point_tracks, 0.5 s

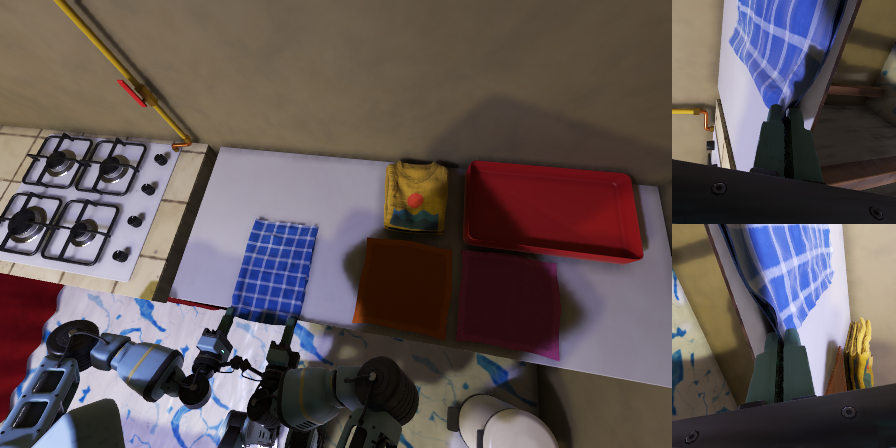R -124 277 855, 17 -73 66, -3 -67 -74, 3. L -302 256 887, 19 -73 66, 4 68 73, 3. Base. Camera 898, -11 -35 -93
0: (277.6, 367.5, 0.776)
1: (290.9, 324.3, 0.864)
2: (289.7, 320.8, 0.847)
10: (211.0, 353.8, 0.807)
11: (231.1, 313.7, 0.895)
12: (228.8, 310.0, 0.878)
base: (0.000, 0.000, 0.000)

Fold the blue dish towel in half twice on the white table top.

0: (276.1, 361.4, 0.759)
1: (290.4, 320.8, 0.855)
2: (289.4, 316.1, 0.839)
10: (208.1, 347.5, 0.789)
11: (230.0, 310.1, 0.885)
12: (228.0, 305.3, 0.870)
